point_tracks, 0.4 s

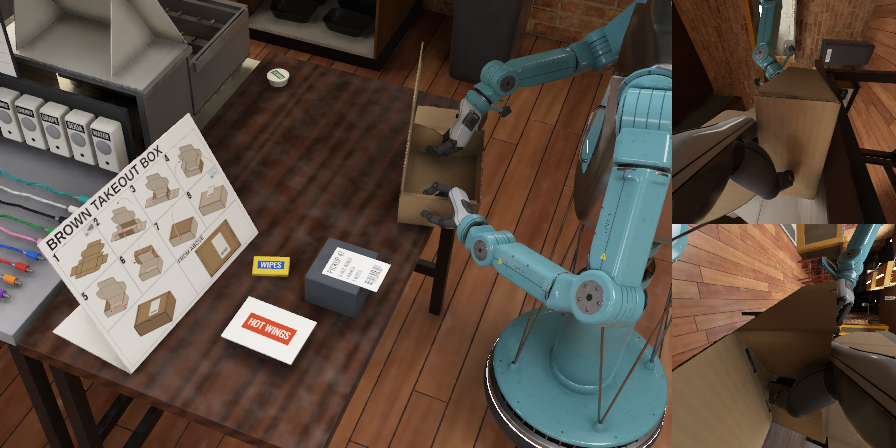R 230 -175 1991, -67 37 65, -23 73 -65, 0, tips 17 38 124, 21 50 125, 4 49 123. L 196 -29 1808, -69 9 71, -15 95 -27, 10, tips 11 -39 121, 21 -61 124, 4 -66 124. Base. Camera 2078, 2 -71 -71
0: (472.1, 125.9, 1.913)
1: (433.4, 145.7, 1.998)
2: (432.1, 151.4, 1.985)
3: (0.017, 0.038, 0.124)
4: (0.021, 0.050, 0.125)
5: (0.004, 0.049, 0.123)
10: (472.0, 203.1, 1.723)
11: (425.7, 215.8, 1.804)
12: (427.3, 202.6, 1.812)
13: (0.011, -0.039, 0.121)
14: (0.021, -0.061, 0.124)
15: (0.004, -0.066, 0.124)
base: (0.000, 0.000, 0.000)

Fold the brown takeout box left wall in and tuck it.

0: (471.8, 129.1, 1.918)
1: (433.6, 149.0, 2.003)
2: (432.3, 154.7, 1.990)
3: (0.018, 0.064, 0.112)
4: (0.019, 0.034, 0.117)
5: (0.005, 0.045, 0.121)
10: (466.7, 183.9, 1.731)
11: (427.2, 211.8, 1.809)
12: (428.0, 204.3, 1.821)
13: (0.011, -0.038, 0.121)
14: (0.021, -0.063, 0.124)
15: (0.004, -0.067, 0.124)
